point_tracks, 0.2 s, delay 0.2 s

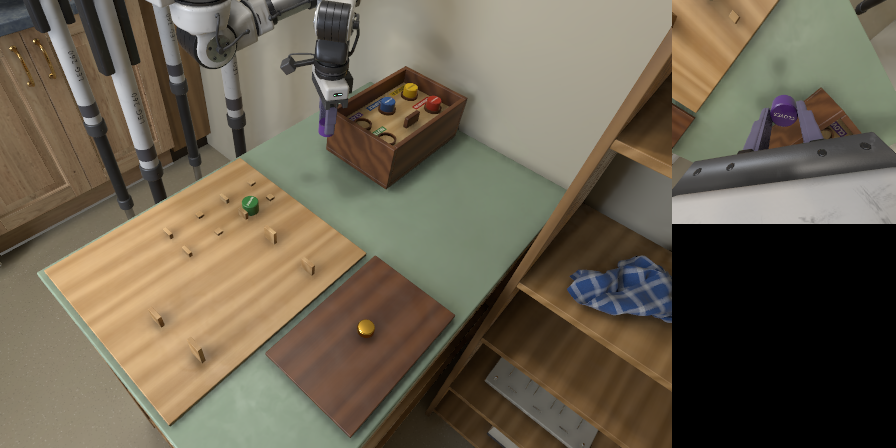R -20 -222 1002, -8 65 75, -28 -74 61, 35. Base. Camera 770, 7 -65 -76
0: (329.6, 71.9, 0.911)
1: (329.2, 129.1, 0.985)
2: (322.6, 114.1, 1.019)
base: (0.000, 0.000, 0.000)

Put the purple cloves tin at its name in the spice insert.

0: (366.1, 50.9, 0.955)
1: (357.2, 106.4, 1.028)
2: (361.6, 93.9, 1.062)
